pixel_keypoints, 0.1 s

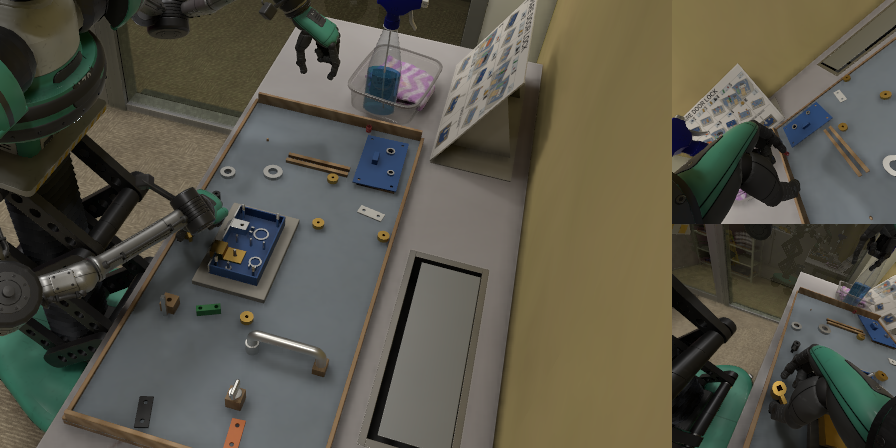R -293 6 1415, -39 53 75, 36 -66 66, 23, tips 15 20 124, 15 72 126, 6 43 74, -10 40 66, -21 39 60. L -40 -330 1540, -9 69 72, -96 -26 13, 28, tips 15 -17 124, 15 -76 125, 6 -43 74, -9 -40 66, -21 -39 59. Base. Camera 1838, 8 -69 -72

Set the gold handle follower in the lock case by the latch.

R368455503348515505357496502t500504500i500494500m500500500r500500499l499500499 L485198500t500500500i500500500m500500500l501500500 B500500500
